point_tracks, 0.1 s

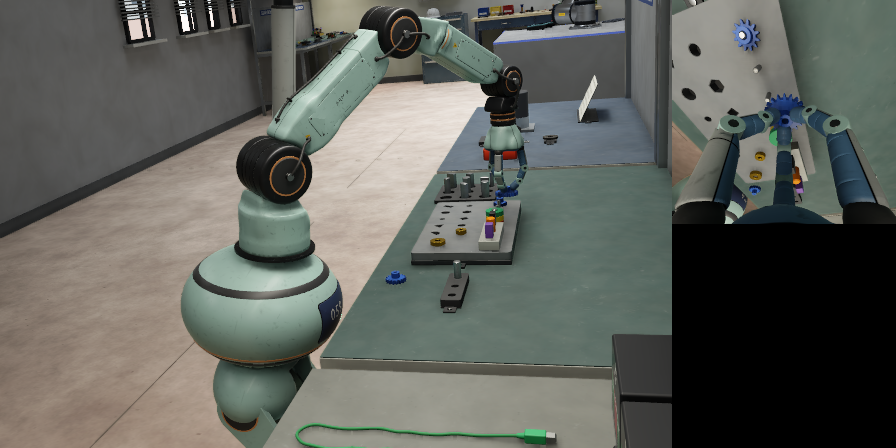R 413 -95 1831, 10 95 28, 48 20 -86, 13, tips 0 -13 147, 14 8 147, -12 7 146. Base. Camera 572, -11 -95 -29
0: (502.7, 135.4, 1.798)
1: (500.3, 183.0, 1.845)
2: (509.3, 185.1, 1.817)
3: (0.000, -0.013, 0.147)
4: (0.014, 0.008, 0.147)
5: (-0.012, 0.007, 0.146)
base: (0.000, 0.000, 0.000)

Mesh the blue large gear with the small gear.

0: (496.6, 134.2, 1.838)
1: (496.0, 181.3, 1.880)
2: (501.6, 182.5, 1.863)
3: (0.001, -0.004, 0.143)
4: (0.002, 0.000, 0.140)
5: (-0.003, 0.002, 0.142)
